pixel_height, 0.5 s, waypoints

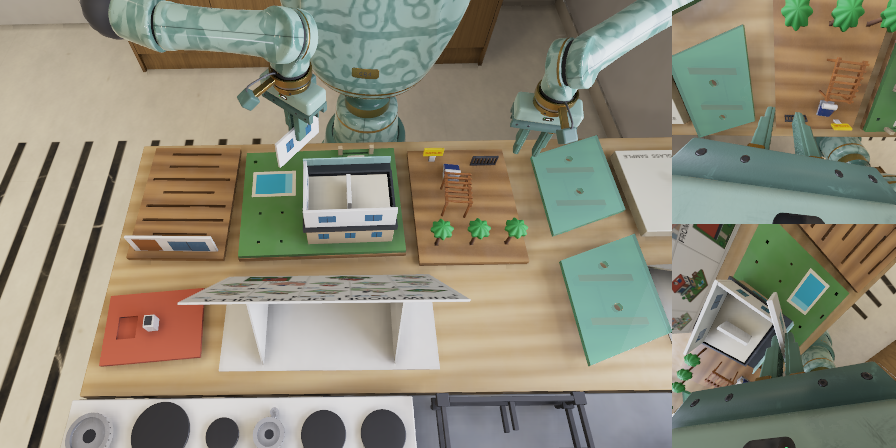R -84 647 568, -2 100 -1, -78 -1 62, 5. L 368 707 572, 0 100 0, -98 0 21, 26. Base. Camera 878, -1 87 49, 100 2 0

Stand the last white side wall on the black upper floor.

R367136262499449500495 L526147172500500500500 B500500500
